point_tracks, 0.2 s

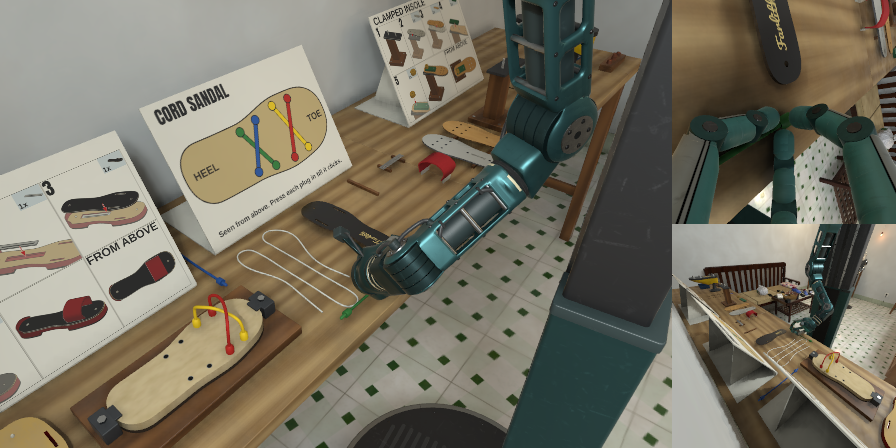R 108 73 956, 29 -3 96, 90 -32 -28, 11, tips 0 -14 152, 12 7 153, -12 7 152. Base. Camera 669, -1 -79 -62
0: (380.6, 270.1, 0.841)
1: (385.8, 265.1, 0.960)
2: (401.7, 260.0, 0.951)
3: (0.000, -0.014, 0.152)
4: (0.012, 0.007, 0.153)
5: (-0.012, 0.007, 0.152)
base: (0.000, 0.000, 0.000)

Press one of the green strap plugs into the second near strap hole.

0: (380.6, 271.4, 0.843)
1: (387.8, 265.7, 0.961)
2: (399.6, 261.9, 0.954)
3: (0.000, -0.011, 0.152)
4: (0.008, 0.005, 0.153)
5: (-0.009, 0.006, 0.152)
